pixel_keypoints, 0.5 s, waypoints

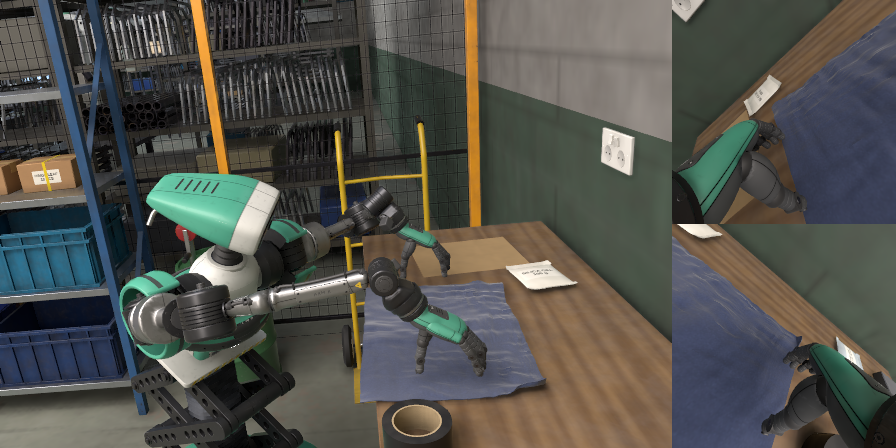R 206 260 1044, 11 94 32, 99 -9 -8, 88, tips 15 -5 125, 21 99 125, 4 98 125, -13 99 121, -28 99 105. L 226 125 1453, 10 95 31, -99 7 10, 89, tips 15 5 124, 21 -99 125, 4 -99 126, -13 -99 122, -28 -97 106. Camera 642, -10 -95 -31

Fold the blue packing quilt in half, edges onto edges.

R607624500581712498636708500t500500500i500500500m500500500r500500500l500500501 L583507500565574499604570502t500501500i500500500m500500500r500500500l500498499
